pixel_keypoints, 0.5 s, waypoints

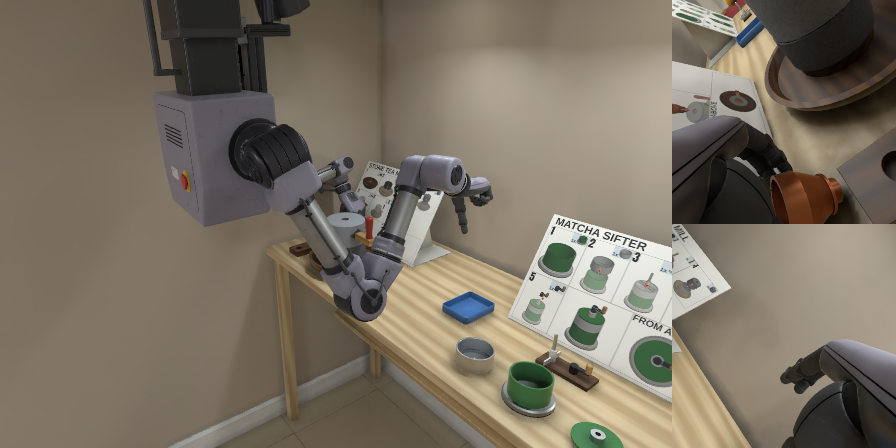R 344 -24 1135, 37 78 51, 51 -63 59, 96, tips 15 -11 123, 26 104 125, 5 104 125, -11 40 66, -27 38 60. L 58 13 1721, 3 87 49, -63 -37 69, 55, tips 15 -10 125, 24 -81 126, 5 -80 125, -11 -40 66, -27 -38 60. Base. Camera 688, -3 -93 -36

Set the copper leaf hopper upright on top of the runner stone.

Rt500500500i500501500m500500500r500500500l500500500 L513462500509499497518508504t501481498i499509499m500508498r500500497l500500497 B500500500
